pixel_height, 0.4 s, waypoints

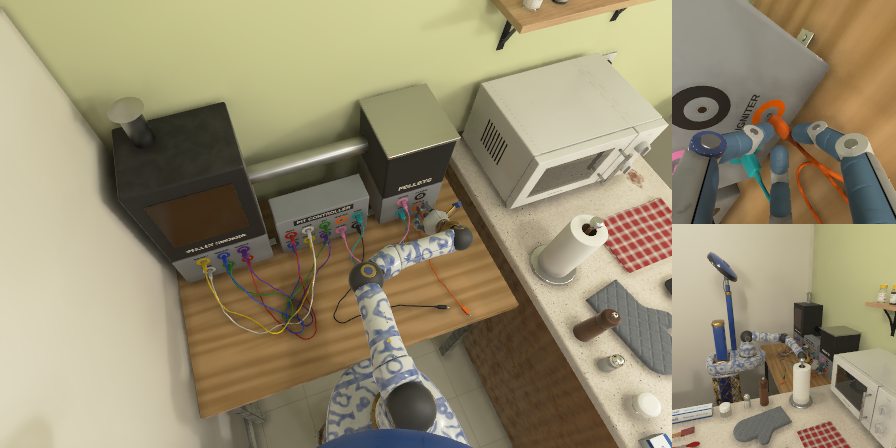R 284 1275 757, -27 65 71, 22 76 -61, 17, tips 0 -19 147, 14 9 147, -13 3 144. Base. Camera 1335, -1 87 49, 100 1 0

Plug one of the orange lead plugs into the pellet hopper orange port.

R422215059500501500503t500500500i502501500m498505502 B500500500
